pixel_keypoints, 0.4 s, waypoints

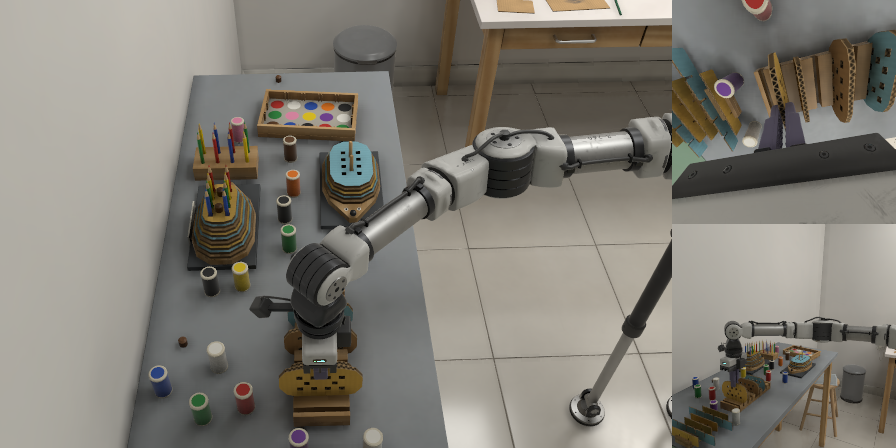R -24 221 1070, 0 69 72, -2 -72 69, 6. Base. Camera 1032, 0 -69 -72

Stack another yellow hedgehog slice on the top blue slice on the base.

R485581449485668454485642458 B500500500
